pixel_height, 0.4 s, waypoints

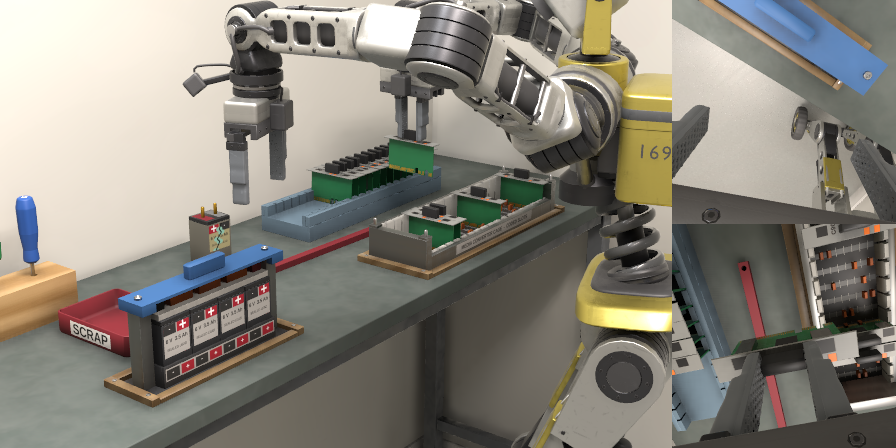R 135 494 2004, 2 100 3, 78 1 -63, 31. L -106 422 1441, 0 100 0, 35 0 94, 110. Base. Camera 687, 0 32 95, 100 1 0

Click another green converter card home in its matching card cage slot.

R458141181501500498470 L259182265
